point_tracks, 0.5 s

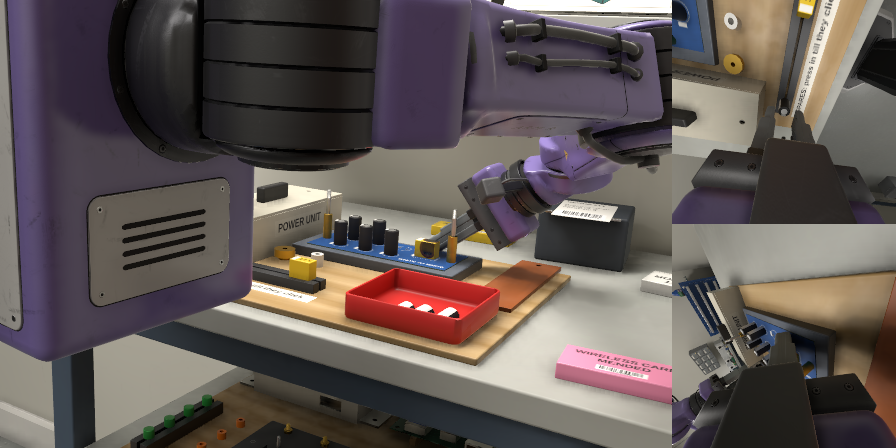R 135 24 1012, -70 48 53, 50 86 -13, 0. L -149 -15 949, -4 97 24, -51 18 -84, 26. Base. Camera 288, 5 -97 -23
0: (513.1, 195.6, 0.949)
1: (434.1, 235.1, 1.013)
2: (442.0, 248.2, 1.011)
10: (214.8, 112.9, 0.920)
11: (201.6, 214.2, 0.929)
12: (226.0, 207.8, 0.968)
base: (0.000, 0.000, 0.000)

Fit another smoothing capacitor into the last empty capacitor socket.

0: (510.9, 204.7, 0.953)
1: (433.2, 245.4, 1.017)
2: (441.3, 258.3, 1.014)
10: (215.9, 138.1, 0.930)
11: (202.6, 238.1, 0.939)
12: (226.8, 230.9, 0.977)
